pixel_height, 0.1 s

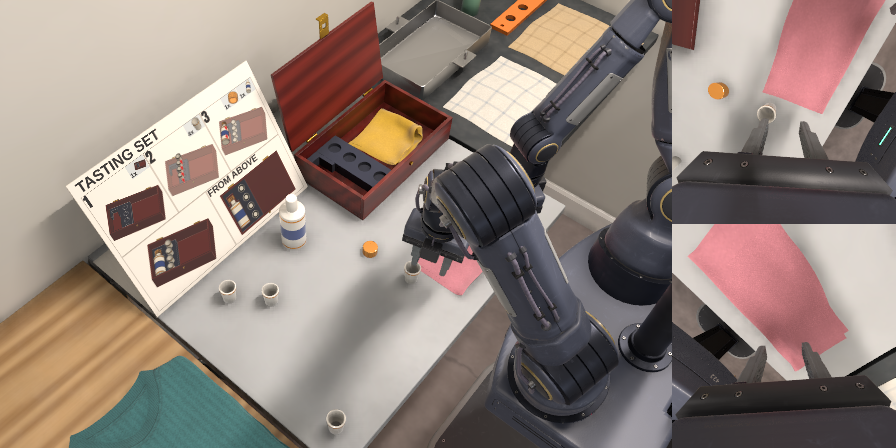R 349 1090 849, 0 100 0, -25 0 97, 50. L 181 1068 723, -2 100 7, 91 4 -41, 44. Base. Camera 1149, 1 80 61, 100 -1 0

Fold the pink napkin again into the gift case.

R498219057500535500503 L400263081505477501500 B500500500
